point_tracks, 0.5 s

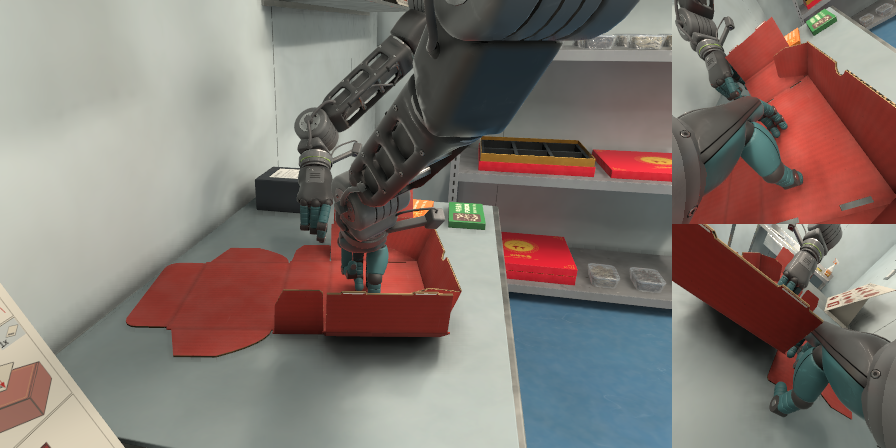R -26 30 985, 0 97 24, -3 24 -97, 28, tips 16 17 107, 16 77 108, 6 43 74, -10 40 66. L 48 107 791, 0 93 36, 8 35 -93, 69, tips 16 -3 124, 24 -90 125, 6 -83 124, -10 -40 65. Base. Camera 1254, 0 -94 -35
0: (320.8, 175.9, 0.956)
1: (321.9, 235.7, 1.008)
2: (320.6, 242.6, 0.962)
3: (0.016, 0.017, 0.107)
4: (0.016, 0.077, 0.108)
5: (0.006, 0.043, 0.074)
6: (-0.010, 0.040, 0.066)
10: (368.5, 219.5, 0.748)
11: (371.3, 308.7, 0.749)
12: (363.2, 280.4, 0.832)
13: (0.016, -0.003, 0.124)
14: (0.024, -0.090, 0.125)
15: (0.006, -0.083, 0.124)
16: (-0.010, -0.040, 0.065)
base: (0.000, 0.000, 0.000)

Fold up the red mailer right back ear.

0: (321.8, 187.3, 0.963)
1: (322.7, 245.9, 1.016)
2: (321.4, 253.5, 0.969)
3: (0.016, 0.016, 0.107)
6: (-0.010, 0.040, 0.065)
10: (370.1, 231.2, 0.749)
11: (371.5, 317.5, 0.757)
12: (365.0, 293.3, 0.825)
13: (0.015, -0.008, 0.124)
14: (0.024, -0.087, 0.125)
15: (0.006, -0.087, 0.125)
16: (-0.010, -0.040, 0.064)
